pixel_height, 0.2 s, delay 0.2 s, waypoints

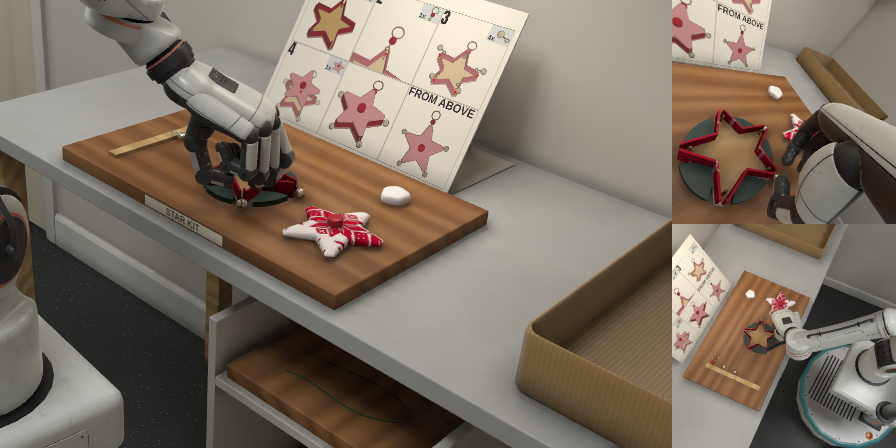R -83 601 1195, 6 100 1, 99 -6 -9, 5, tips 24 48 155, 25 86 157, 9 62 103, -14 58 92, -31 56 83. Camera 656, 4 47 88, 100 -8 0

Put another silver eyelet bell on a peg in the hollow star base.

R219157065500462498501t500500500i499500500m500500502r500500501l500500500
